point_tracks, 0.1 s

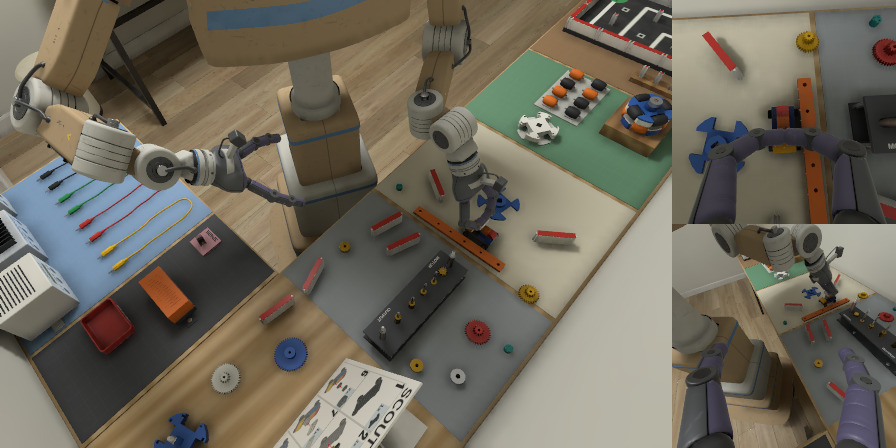R -95 -102 806, 79 -6 60, 35 86 -37, 126, tips 0 -74 146, 0 74 147. L 320 -1 924, 43 75 51, -71 63 -32, 0, tips 0 7 127, 0 -4 127. Base. Camera 865, -8 -52 -85
0: (224.0, 167.2, 0.733)
1: (273.3, 137.9, 0.833)
2: (296.9, 201.3, 0.779)
3: (0.000, -0.074, 0.146)
4: (0.000, 0.074, 0.147)
10: (468.5, 178.2, 0.863)
11: (480.5, 225.6, 0.921)
12: (486.1, 219.8, 0.927)
13: (0.000, 0.007, 0.127)
14: (0.000, -0.004, 0.127)
base: (0.000, 0.000, 0.000)

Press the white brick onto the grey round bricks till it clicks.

0: (224.1, 167.4, 0.733)
1: (273.4, 138.1, 0.832)
2: (297.0, 201.4, 0.778)
10: (469.1, 175.3, 0.856)
11: (481.5, 223.0, 0.915)
12: (487.1, 217.0, 0.921)
13: (0.000, -0.003, 0.122)
14: (0.000, 0.012, 0.117)
